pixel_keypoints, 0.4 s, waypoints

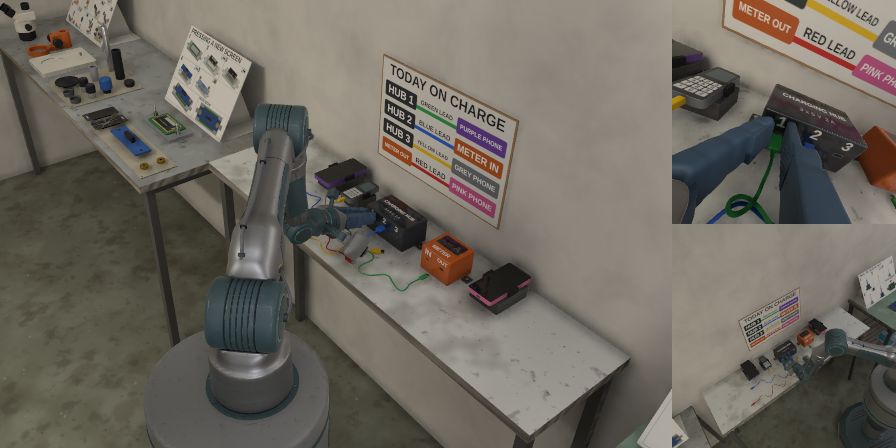R 91 -17 1904, 76 -7 64, 61 39 -69, 14. Base. Camera 2024, 1 -80 -59

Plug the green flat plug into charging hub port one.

R500499506532483500538489503 B500500500
